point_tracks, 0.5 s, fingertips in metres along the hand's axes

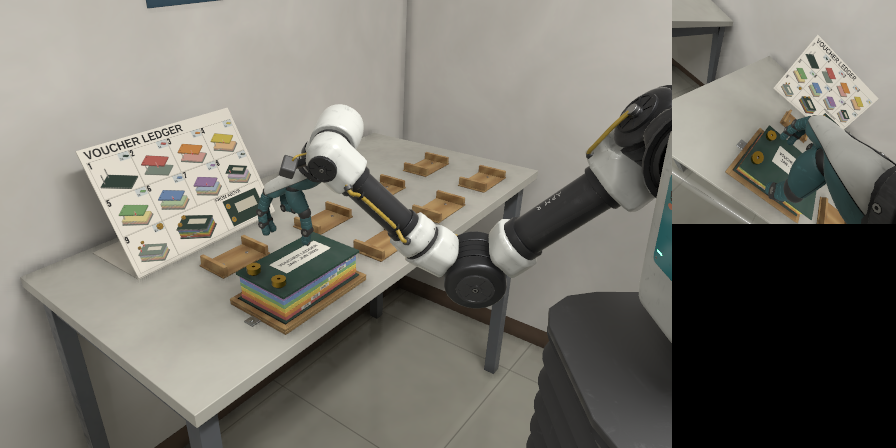R -87 15 994, 2 89 45, -82 -24 52, 68, tips 15 6 124, 24 88 126, 6 88 126, -10 40 66, -22 39 60. Base. Camera 651, -2 -89 -45
0: (281.5, 168.1, 0.940)
1: (305.4, 237.6, 0.971)
2: (267.2, 225.4, 1.016)
3 thumb: (0.015, 0.006, 0.124)
4 index: (0.024, 0.088, 0.126)
5 middle: (0.006, 0.088, 0.126)
6 ring: (-0.010, 0.040, 0.066)
7 little: (-0.022, 0.039, 0.060)
base: (0.000, 0.000, 0.000)

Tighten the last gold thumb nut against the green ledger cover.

done
